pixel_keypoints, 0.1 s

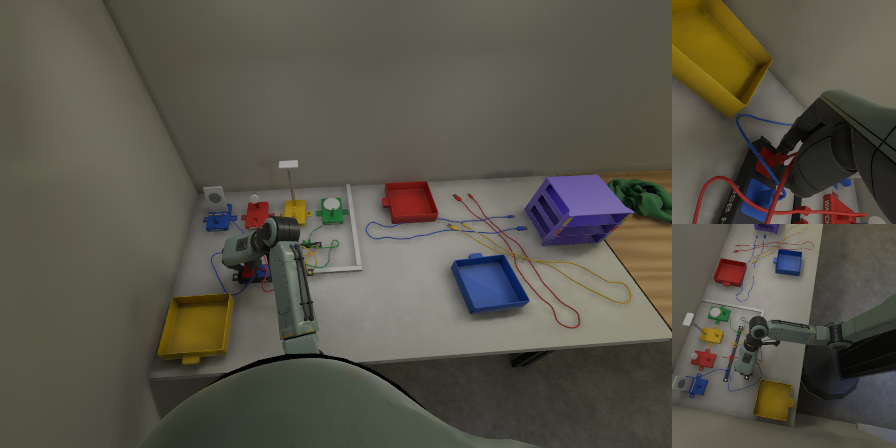R -259 124 916, -4 41 91, -100 -5 -2, 1, tips 18 43 148, 24 73 150, 8 54 78, -13 50 71. Base. Head -17 51. Camera 847, 0 -62 -78

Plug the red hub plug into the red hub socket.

R400543499416563499405562499t501491501i497505500m500499508r500500508 B500500500 E501500
